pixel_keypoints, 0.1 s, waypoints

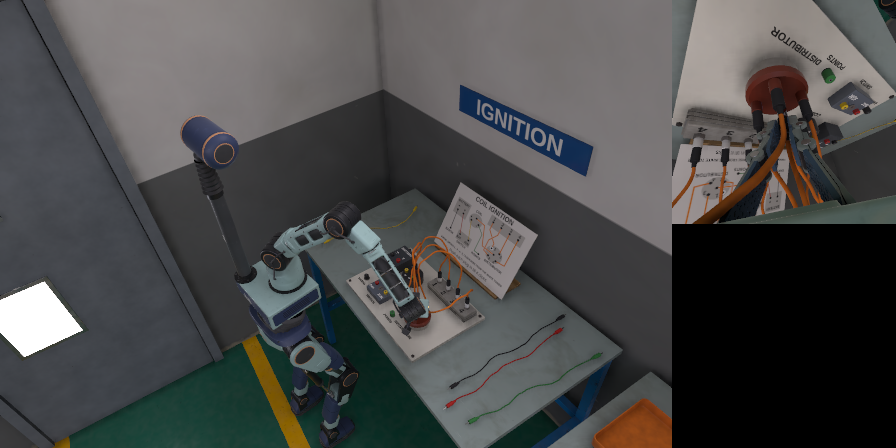R 296 301 1740, 22 14 97, -97 -4 22, 14. Base. Camera 1518, -14 -75 -65

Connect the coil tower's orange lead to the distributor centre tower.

R577625504582623505576623503 B500500500
